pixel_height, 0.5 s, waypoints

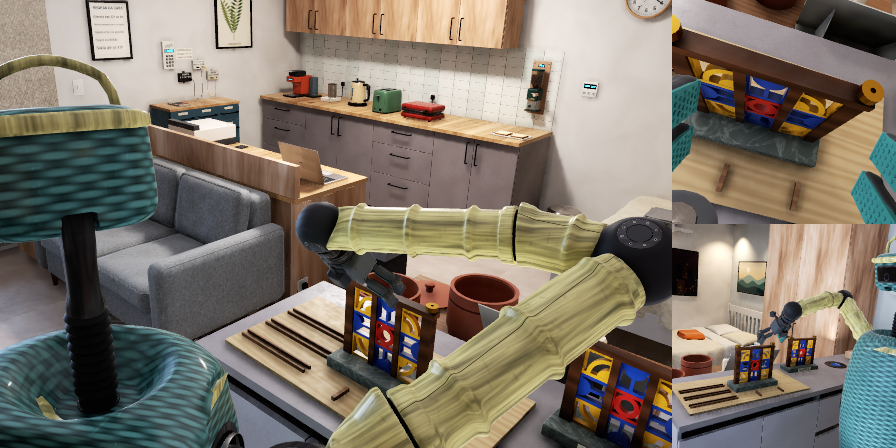R 92 529 1033, 46 74 50, 74 -1 -67, 112. Base. Camera 821, 1 36 93, 100 -4 0

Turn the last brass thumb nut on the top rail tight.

R349287290517511483500 B500500500
